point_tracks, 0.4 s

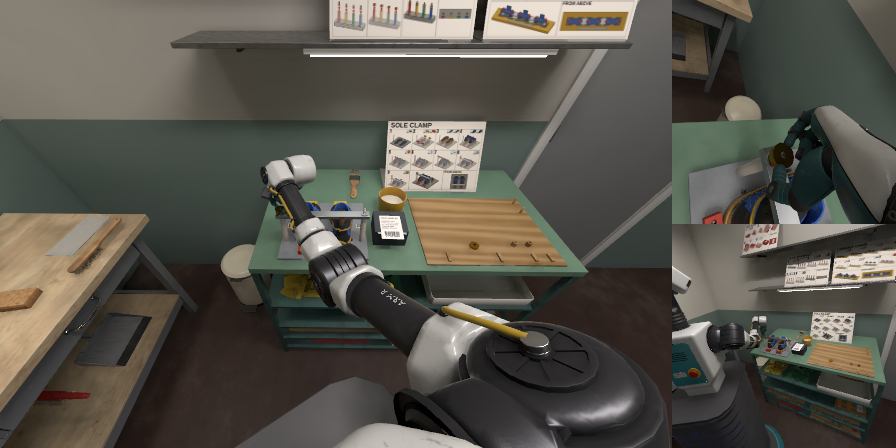R -182 -45 827, 1 70 72, -76 -47 46, 14, tips 18 27 106, 18 67 108, 6 45 70, -10 42 62, -22 41 56. Base. Head -30 45. Camera 710, 0 -71 -71
0: (273.9, 179.9, 0.740)
1: (283.9, 211.7, 0.819)
2: (277.2, 207.2, 0.834)
3: (0.018, 0.027, 0.106)
4: (0.018, 0.067, 0.108)
5: (0.006, 0.045, 0.070)
6: (-0.010, 0.042, 0.062)
7: (-0.022, 0.041, 0.056)
base: (0.000, 0.000, 0.000)
head: (-0.524, 0.785)

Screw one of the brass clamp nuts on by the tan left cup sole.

0: (273.6, 179.9, 0.740)
1: (284.2, 212.1, 0.817)
2: (276.4, 206.8, 0.835)
3: (0.011, 0.024, 0.107)
4: (0.025, 0.071, 0.108)
5: (0.006, 0.045, 0.069)
7: (-0.021, 0.041, 0.056)
head: (-0.522, 0.784)
